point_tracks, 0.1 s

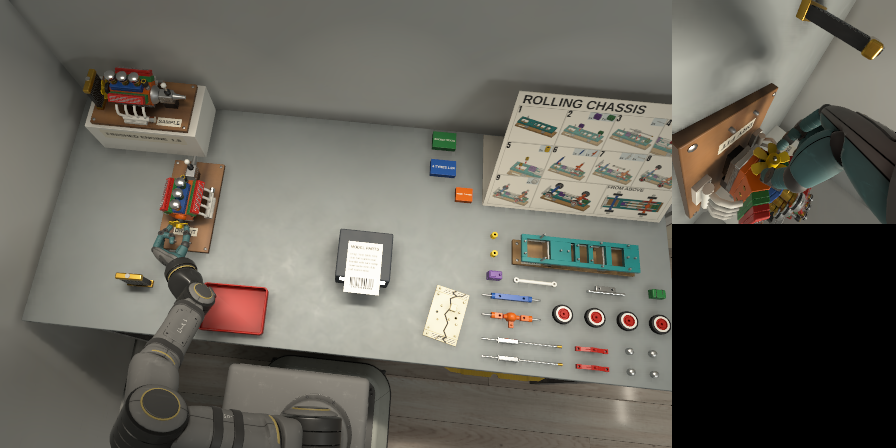R -358 12 1142, 13 -78 61, -99 -4 16, 16, tips 13 19 105, 13 59 106, 6 36 60. Base. Camera 1153, 0 -31 -95
0: (157.9, 273.4, 1.069)
1: (183.8, 228.9, 1.139)
2: (168.9, 228.2, 1.145)
3: (0.013, 0.019, 0.105)
4: (0.013, 0.059, 0.106)
5: (0.006, 0.036, 0.060)
base: (0.000, 0.000, 0.000)

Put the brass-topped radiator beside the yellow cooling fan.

0: (157.8, 273.9, 1.068)
1: (183.6, 229.4, 1.138)
2: (168.9, 228.7, 1.144)
3: (0.012, 0.019, 0.105)
5: (0.006, 0.036, 0.062)
